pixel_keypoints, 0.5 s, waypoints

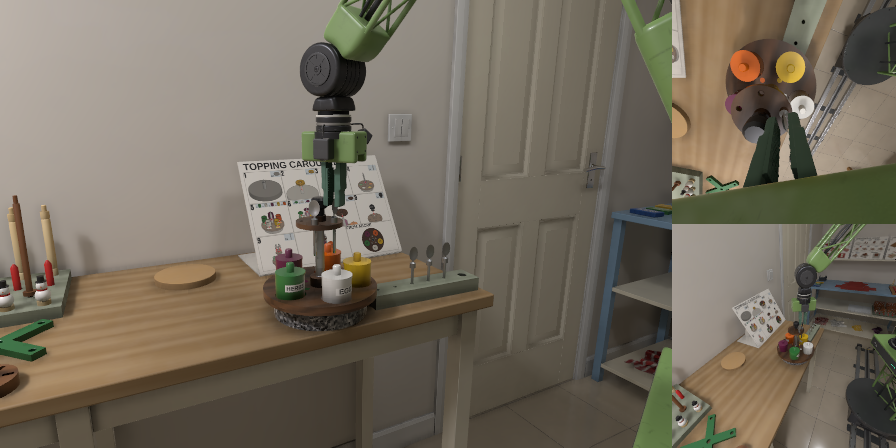R -3 -30 835, 1 97 23, 86 11 -50, 13. Base. Camera 376, 0 -97 -23

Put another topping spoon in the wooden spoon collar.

R511351506501447512522451500 B500500500
